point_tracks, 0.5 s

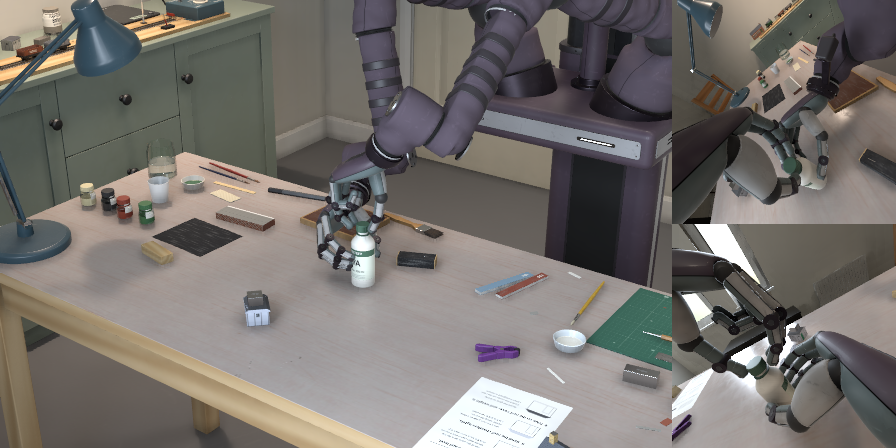R 44 53 1839, 38 74 -56, -91 19 -38, 34, tips 15 14 139, 21 64 141, 3 64 140, -13 61 136, -27 60 121. L 45 -2 1812, 2 91 42, 82 23 -53, 28, tips 15 -21 139, 24 -64 141, 7 -63 140, -9 -32 70, -22 -32 62. Camera 889, -2 -90 -43
0: (333.6, 203.9, 1.906)
1: (373.3, 250.1, 1.850)
2: (345.7, 256.2, 1.829)
3: (0.015, 0.014, 0.139)
4: (0.021, 0.064, 0.141)
5: (0.003, 0.064, 0.140)
6: (-0.013, 0.061, 0.136)
7: (-0.027, 0.060, 0.121)
10: (360.2, 157.9, 1.761)
11: (372.1, 225.2, 1.799)
12: (349.4, 218.9, 1.824)
13: (0.015, -0.021, 0.139)
14: (0.024, -0.064, 0.141)
15: (0.007, -0.063, 0.140)
16: (-0.009, -0.032, 0.070)
17: (-0.022, -0.032, 0.062)

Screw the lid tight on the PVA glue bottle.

0: (333.8, 206.0, 1.909)
1: (369.8, 253.1, 1.850)
2: (349.8, 257.7, 1.835)
3: (0.012, 0.045, 0.132)
4: (0.020, 0.046, 0.134)
5: (0.004, 0.052, 0.135)
6: (-0.012, 0.058, 0.135)
10: (359.9, 157.8, 1.761)
11: (372.0, 219.0, 1.822)
12: (348.7, 225.1, 1.801)
13: (0.015, -0.020, 0.139)
14: (0.024, -0.063, 0.141)
